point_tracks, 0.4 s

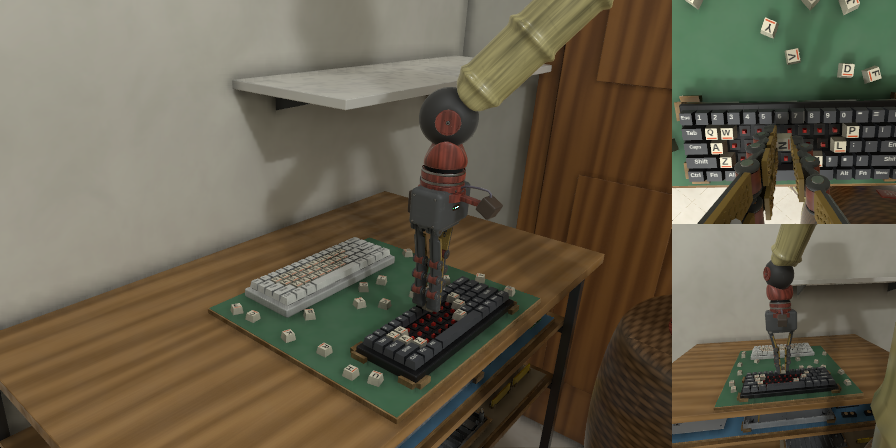R 150 109 906, -3 93 37, 65 -26 71, 14. Camera 512, 2 -93 -37
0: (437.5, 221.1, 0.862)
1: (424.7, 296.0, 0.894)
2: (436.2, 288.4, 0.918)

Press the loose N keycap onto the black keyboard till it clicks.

0: (449.2, 222.0, 0.860)
1: (432.7, 293.8, 0.902)
2: (451.3, 292.8, 0.906)
